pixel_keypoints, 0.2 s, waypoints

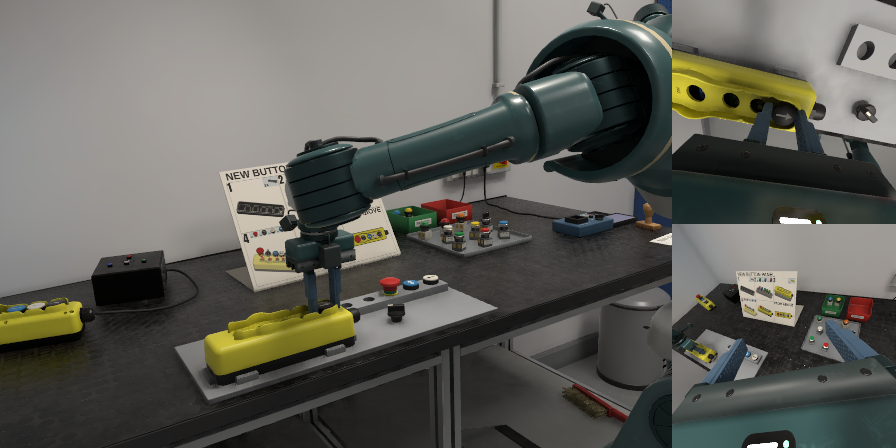R 457 -312 1229, -75 37 55, 50 -23 84, 110. L -21 138 998, 6 97 24, 88 -17 45, 32. Base. Camera 459, -7 -97 -24

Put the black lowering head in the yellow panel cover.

R765236501703282501716280501 L482512498497607496476615500 B500500500
